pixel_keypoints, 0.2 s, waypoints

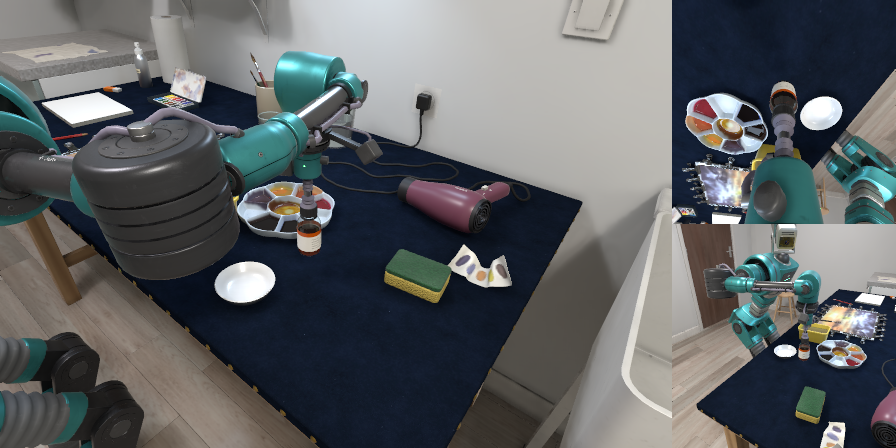R -43 -29 603, -3 82 57, -15 56 -81, 0. Camera 454, 3 -82 -57

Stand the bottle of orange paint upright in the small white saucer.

R407379435418489442413500441
